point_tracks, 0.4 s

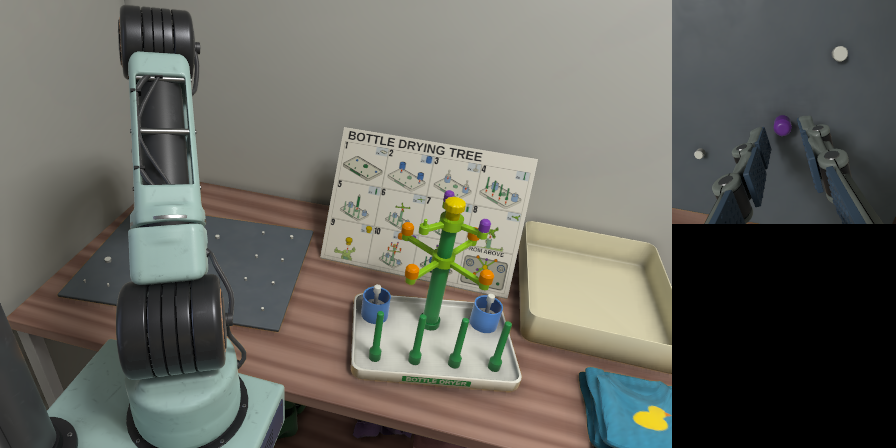R -369 9 1160, -4 82 56, -95 14 -28, 30. Base. Camera 747, 5 -82 -57
0: (162.7, 180.2, 1.092)
1: (181.9, 225.3, 1.167)
2: (158.7, 228.5, 1.153)
base: (0.000, 0.000, 0.000)

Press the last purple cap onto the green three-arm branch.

0: (164.6, 186.9, 1.102)
1: (183.4, 231.3, 1.177)
2: (160.5, 234.5, 1.163)
